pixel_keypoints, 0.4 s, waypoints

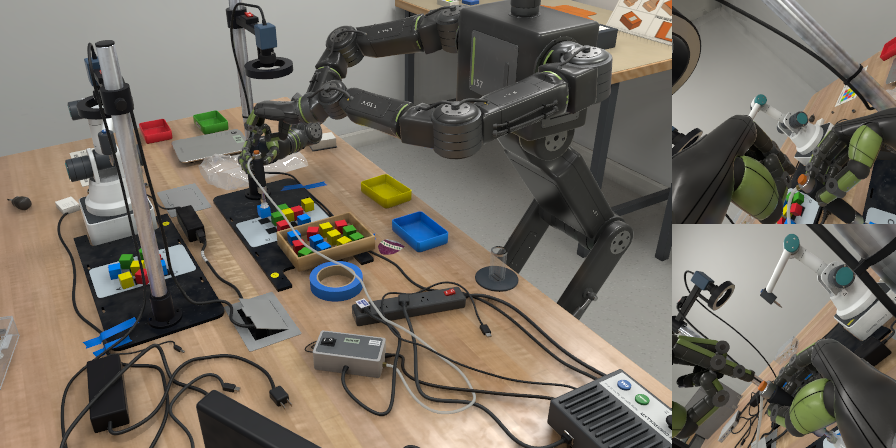R -182 -146 1580, -1 51 -86, -100 0 1, 18, tips 15 28 125, 21 61 125, 4 60 126, -12 58 122, -28 57 109. L -180 -186 1545, -52 73 44, 80 60 -5, 0, tips 21 -44 80, 18 -48 124, 6 -44 74, -10 -40 66, -22 -39 60. Base. Camera 846, -5 -86 -51

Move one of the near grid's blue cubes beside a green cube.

R427373500426404500417404500t498514496i500495499m501494497r500497499l500501500 L447313501t500500500i500500500m500500500r500500500l501501501 B500500500
